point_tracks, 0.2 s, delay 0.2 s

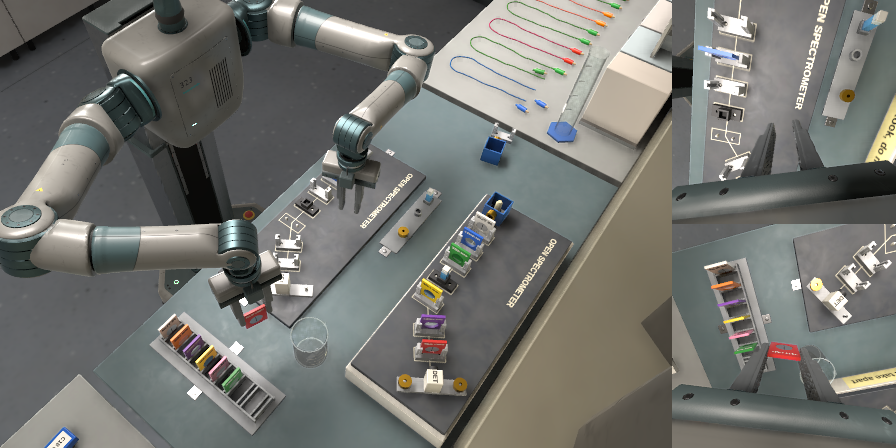R -170 185 1178, 0 58 82, 86 -41 29, 50. L 34 -47 1427, -1 57 82, 95 25 -17, 29. Base. Camera 1243, 0 -57 -82
0: (246.1, 283.4, 1.080)
1: (238.1, 319.2, 1.168)
2: (268.3, 303.9, 1.189)
10: (350.0, 174.0, 1.329)
11: (358.0, 206.9, 1.423)
12: (339.4, 202.2, 1.431)
base: (0.000, 0.000, 0.000)

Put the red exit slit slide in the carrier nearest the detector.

0: (259.7, 244.6, 1.131)
1: (250.5, 278.1, 1.224)
2: (280.0, 270.4, 1.235)
10: (393.8, 160.1, 1.354)
11: (398.8, 194.4, 1.446)
12: (381.3, 187.7, 1.459)
